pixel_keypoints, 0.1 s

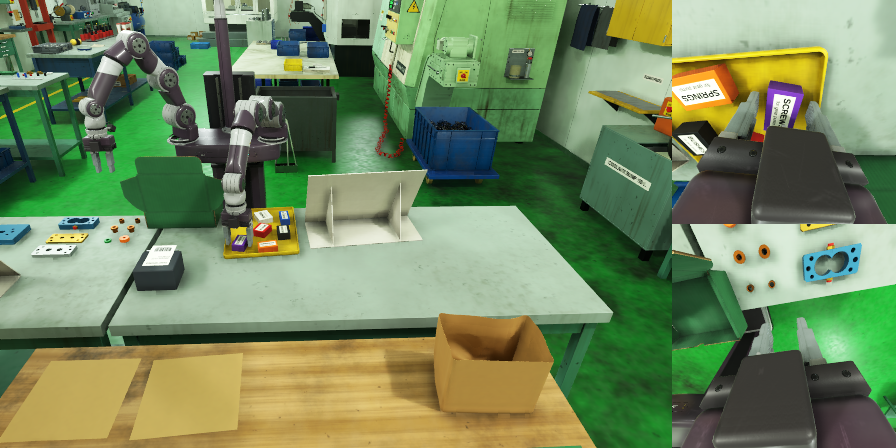R -858 -205 1628, -1 90 44, -100 2 -7, 36. L -341 61 1543, -3 87 50, -99 -8 8, 68. Base. Camera 1695, 2 -87 -49

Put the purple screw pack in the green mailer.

R263369500 L400482504395526503411528504 B500500500
